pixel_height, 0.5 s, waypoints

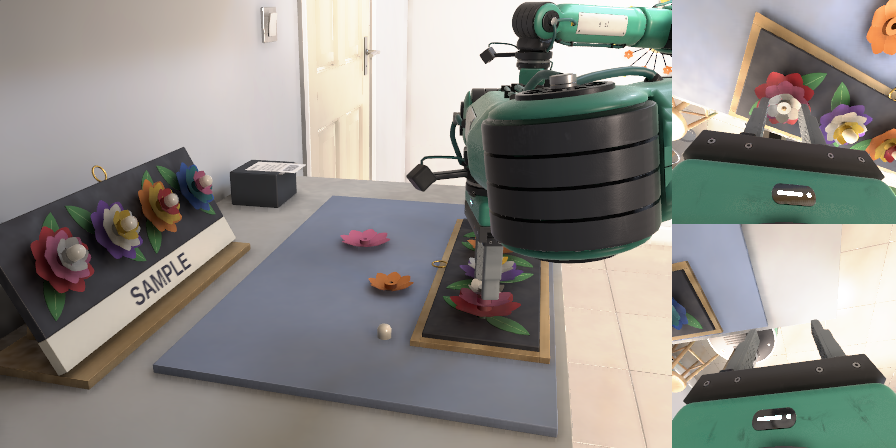R 386 253 1313, 0 100 0, 29 0 96, 72. L 186 344 763, 0 100 -1, 3 1 100, 41. Base. Camera 418, -1 33 95, 100 2 0

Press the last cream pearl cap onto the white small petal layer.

R527127166 L485283071500500500515 B500500500
